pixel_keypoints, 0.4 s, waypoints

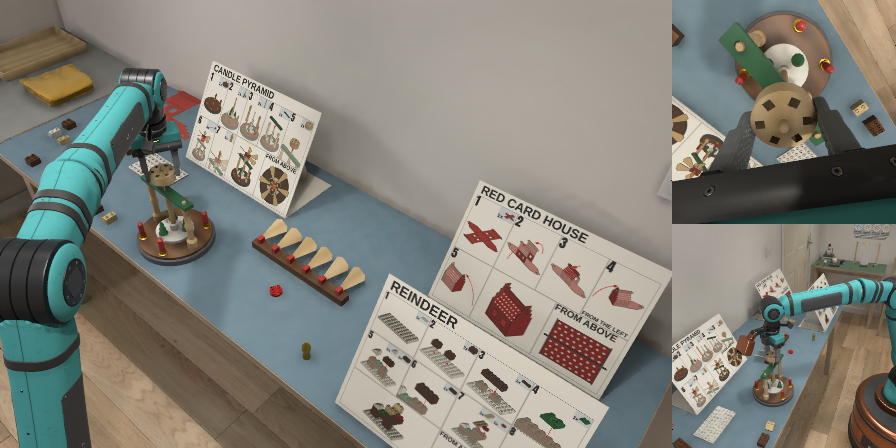R -411 -121 1399, -2 74 68, -93 24 -29, 58. Base. Camera 1081, 1 -73 -68

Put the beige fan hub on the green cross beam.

R318367508342425506314435508 B500500500
